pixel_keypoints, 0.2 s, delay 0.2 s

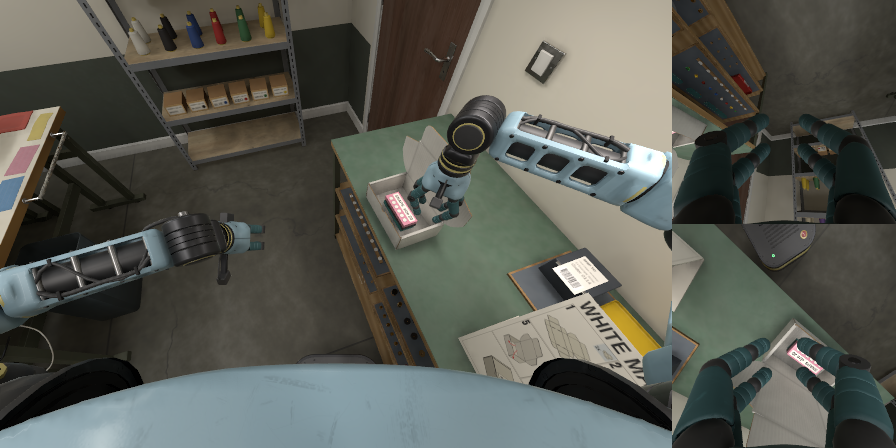R 216 -36 569, 0 53 85, -87 -42 26, 27, tips 18 -22 131, 19 22 131, -19 22 131, -19 -22 131. L -217 30 601, 2 3 100, -100 -3 2, 30, tips 18 23 131, 19 -23 131, -19 -23 131, -19 23 131. Base. Head 0 58. Camera 1573, 0 -53 -85

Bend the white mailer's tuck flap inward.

R613421500604483499581468502t500500500i500500500m500500500r500500500 L388519499402517499420518499t500500500i500500500m500500500r500500500 B513519468 E500500
